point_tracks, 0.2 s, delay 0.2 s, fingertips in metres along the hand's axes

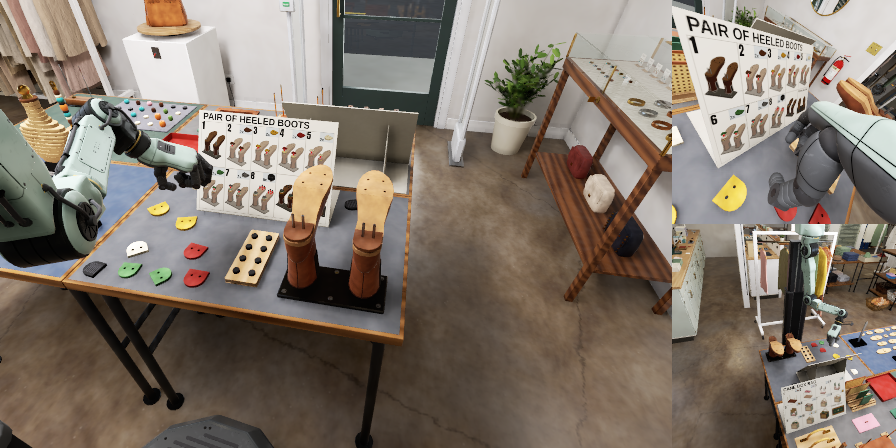R -391 -101 968, -4 65 76, 97 -17 20, 37, tips 20 18 137, 20 95 139, 8 53 90, -13 48 80. Base. Camera 714, 1 -76 -65
0: (174.6, 148.7, 0.877)
1: (176.4, 186.7, 0.962)
2: (198.9, 183.6, 0.973)
3 thumb: (0.020, 0.018, 0.137)
4 index: (0.020, 0.095, 0.139)
5 middle: (0.008, 0.053, 0.090)
6 ring: (-0.013, 0.048, 0.080)
base: (0.000, 0.000, 0.000)

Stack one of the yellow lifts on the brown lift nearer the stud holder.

0: (159.0, 154.2, 0.918)
1: (163.0, 188.6, 1.008)
2: (184.3, 187.4, 1.014)
5 middle: (0.008, 0.052, 0.089)
